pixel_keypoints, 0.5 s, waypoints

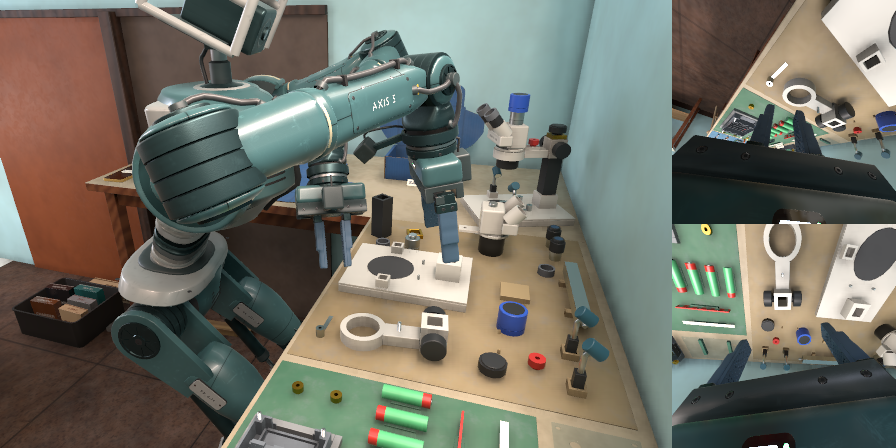R 144 15 642, 18 89 41, -3 -41 91, 98. L -1 58 748, 9 99 -11, 99 -7 13, 28. Base. Camera 472, -1 -91 -41

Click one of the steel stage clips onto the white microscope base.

R594390500 L480493478499606466468608472 B500500500
